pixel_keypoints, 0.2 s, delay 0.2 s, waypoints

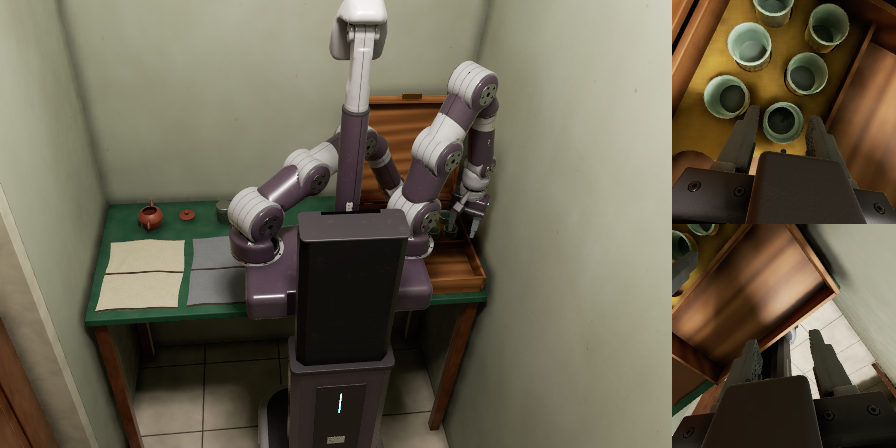R 351 13 1743, -7 75 65, 92 30 -25, 51. L 246 8 1959, 39 55 74, 39 63 -67, 50. Base. Camera 1350, 6 -75 -66

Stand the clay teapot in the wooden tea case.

R633455500612500500637511500 L563455486582501485570477489 B500500500
